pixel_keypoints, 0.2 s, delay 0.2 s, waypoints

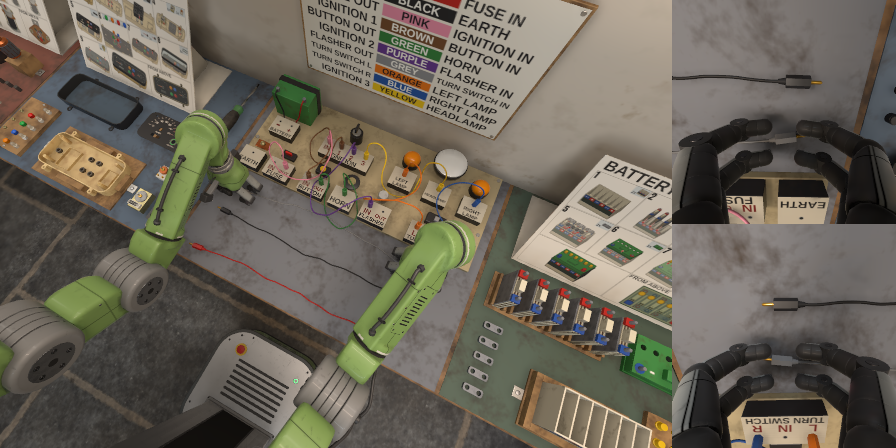R 181 119 769, 1 33 94, -89 -42 16, 23, tips 19 -19 131, 18 20 130, -18 19 131, -18 -19 130. L -251 -84 850, 1 34 94, -89 -43 16, 23, tips 18 19 130, 18 -20 131, -18 -19 130, -18 19 131. Base. Camera 790, -1 -34 -94

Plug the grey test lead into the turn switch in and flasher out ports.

R586554499583581496565562502t500500499i500501500m500501500r500500500 L389416493396445494413453495i500499500m500499500r500500500 B500500500
